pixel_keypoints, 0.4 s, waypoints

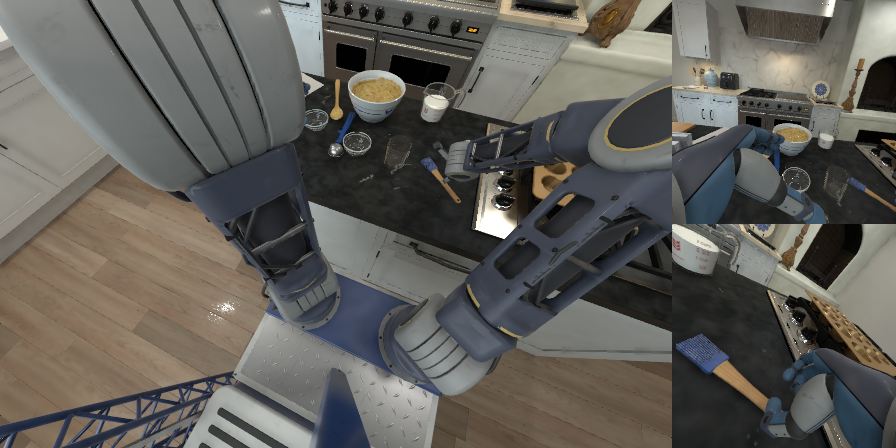R 381 -146 730, -7 26 96, 93 -33 16, 17, tips 14 19 91, 14 61 92, 5 36 63, -8 34 56. L -71 -271 503, 84 20 50, 1 92 -39, 81, tips 13 10 103, 18 -89 104, 3 -89 105, -11 -90 102. Camera 619, 0 -48 -88

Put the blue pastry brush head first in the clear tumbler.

R630420570602448558614442560t500500500i500500500m500500500r500499499 L413276500467344500469296500
